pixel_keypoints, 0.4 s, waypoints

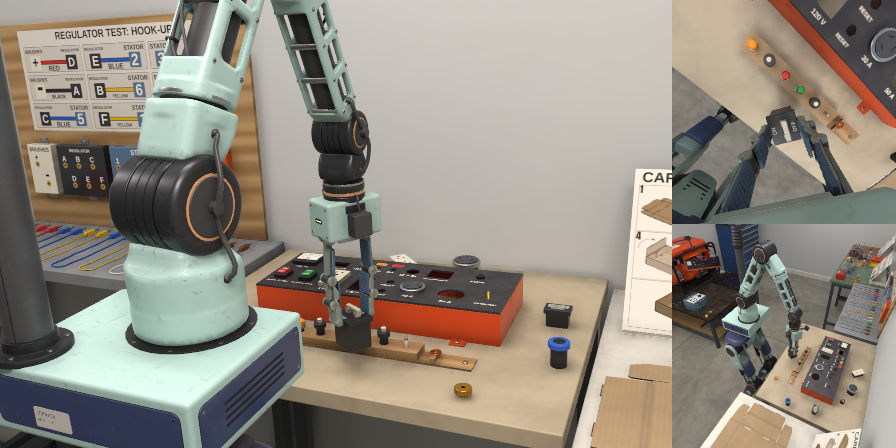R 24 132 1146, 6 96 28, 85 -20 49, 46. Base. Camera 560, -6 -96 -28

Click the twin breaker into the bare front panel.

R541455551528558569559559530
